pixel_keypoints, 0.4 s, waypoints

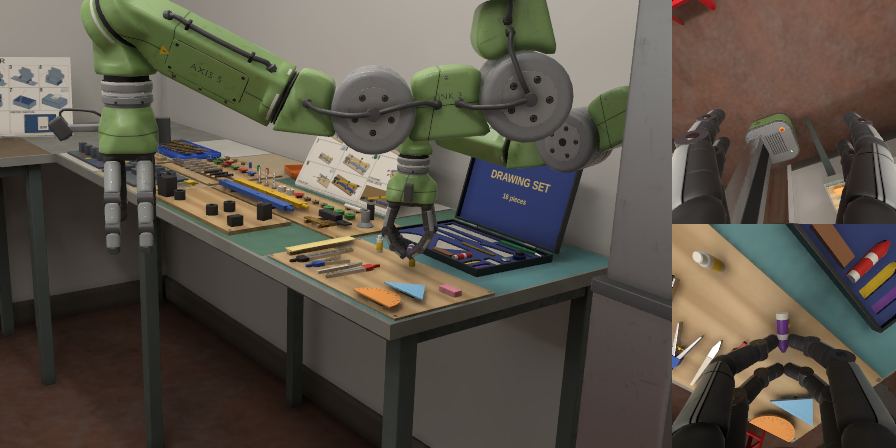R 137 48 1550, -3 96 26, 97 9 -22, 7, tips 18 -12 146, 18 11 146, -18 6 145, -18 -8 145. L -250 2 1018, -2 96 26, -19 -26 95, 126, tips 18 74 147, 18 -74 147, -18 -74 147, -18 74 147. Base. Camera 495, 3 -96 -26

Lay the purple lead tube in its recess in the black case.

R586442503578533506585536501t500505498i500493497m500498499r500502499 L294357500 B500500500
